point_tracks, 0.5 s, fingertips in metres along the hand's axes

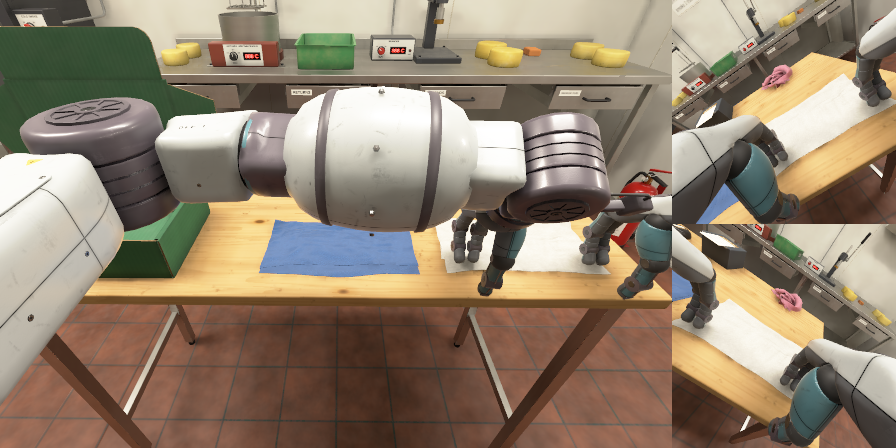R 443 75 529, 0 84 55, 1 -55 84, 56, tips 21 20 153, 30 96 155, 6 96 154. L 230 72 533, 0 84 55, -1 55 -84, 56, tips 21 -20 153, 30 -96 154, 6 -96 154. Base. Head 0 37. Camera 414, 0 -80 -60
0: (649.2, 204.7, 0.463)
1: (627.3, 286.0, 0.497)
2: (594.5, 254.5, 0.561)
3 thumb: (0.021, 0.020, 0.153)
4 index: (0.030, 0.096, 0.155)
5 middle: (0.006, 0.096, 0.154)
10: (496.0, 202.7, 0.468)
11: (485.1, 283.3, 0.502)
12: (468.5, 252.5, 0.565)
13 thumb: (0.021, -0.020, 0.153)
14 index: (0.030, -0.096, 0.154)
15 middle: (0.006, -0.096, 0.154)
base: (0.000, 0.000, 0.000)
head: (-0.001, 0.650)

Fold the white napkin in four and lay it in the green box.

0: (646.3, 215.5, 0.468)
1: (624.9, 295.4, 0.501)
2: (592.6, 263.1, 0.565)
3 thumb: (0.021, 0.019, 0.154)
4 index: (0.030, 0.095, 0.154)
5 middle: (0.005, 0.096, 0.154)
10: (493.8, 212.3, 0.474)
11: (483.3, 291.4, 0.507)
12: (467.0, 260.0, 0.571)
14 index: (0.030, -0.097, 0.154)
15 middle: (0.006, -0.097, 0.154)
